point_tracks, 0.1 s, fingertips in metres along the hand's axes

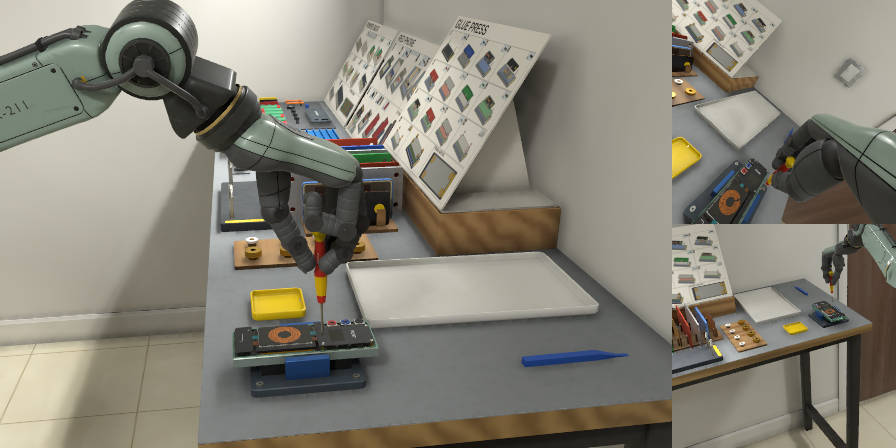R -19 31 707, 10 91 39, 95 -20 23, 1, tips 21 45 148, 31 66 151, 8 62 149, -14 51 69. Base. Camera 425, 0 -94 -35
0: (302.8, 141.5, 0.659)
1: (307.1, 255.4, 0.704)
2: (326.3, 251.1, 0.709)
3 thumb: (0.021, 0.045, 0.148)
4 index: (0.031, 0.066, 0.151)
5 middle: (0.008, 0.062, 0.149)
6 ring: (-0.014, 0.051, 0.069)
base: (0.000, 0.000, 0.000)

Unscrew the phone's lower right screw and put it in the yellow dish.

0: (301.5, 140.0, 0.664)
1: (306.6, 253.9, 0.708)
2: (325.8, 251.5, 0.708)
3 thumb: (0.023, 0.050, 0.147)
4 index: (0.030, 0.060, 0.148)
5 middle: (0.008, 0.062, 0.148)
6 ring: (-0.014, 0.051, 0.070)
